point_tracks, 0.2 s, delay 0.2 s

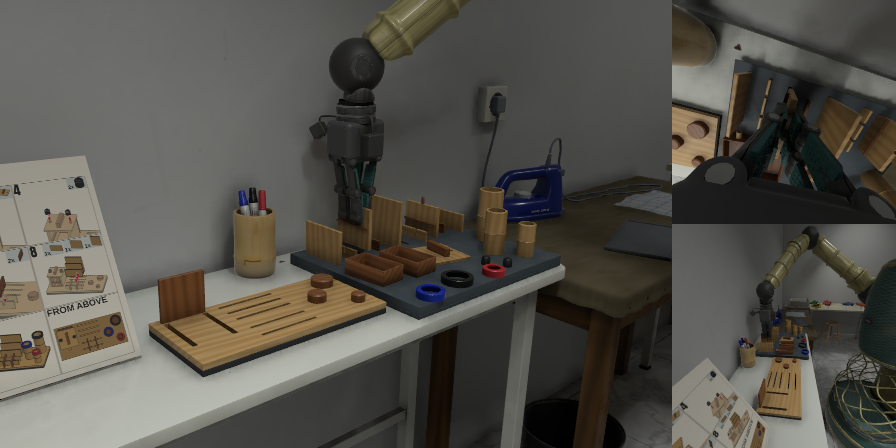R 31 -25 1106, -1 96 28, 76 -18 63, 6. Camera 377, 2 -96 -28
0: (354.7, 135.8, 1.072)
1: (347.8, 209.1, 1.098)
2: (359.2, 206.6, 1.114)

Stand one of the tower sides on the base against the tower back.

0: (343.4, 101.6, 1.024)
1: (338.0, 178.9, 1.052)
2: (347.4, 177.1, 1.064)
